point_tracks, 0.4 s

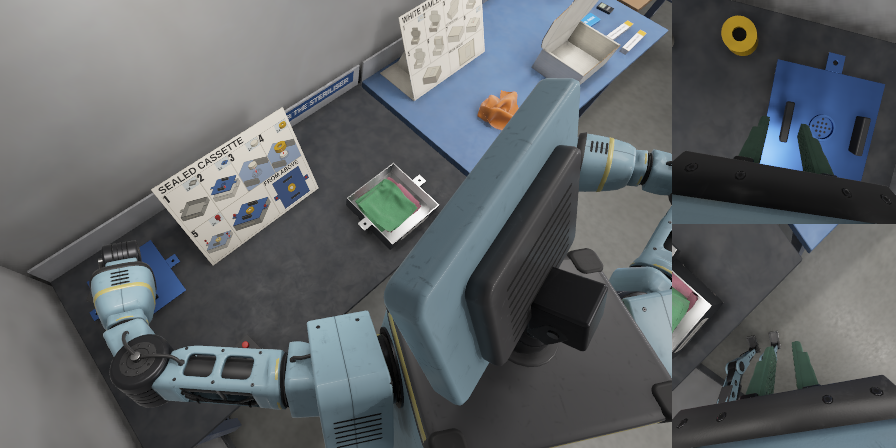R 467 -66 1067, -2 43 90, 98 -17 11, 22. L -535 199 995, -26 59 77, -64 -70 32, 37. Base. Camera 1089, 2 -42 -91
0: (516.7, 177.8, 0.958)
1: (490.5, 201.4, 1.065)
2: (504.0, 199.0, 1.069)
10: (128.1, 275.5, 0.903)
11: (130.8, 289.0, 1.004)
12: (140.8, 305.3, 0.986)
base: (0.000, 0.000, 0.000)

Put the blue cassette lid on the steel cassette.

0: (516.8, 177.8, 0.958)
1: (490.6, 201.3, 1.064)
2: (504.1, 198.9, 1.069)
10: (131.5, 277.2, 0.917)
11: (133.9, 290.1, 1.018)
12: (143.6, 306.3, 0.999)
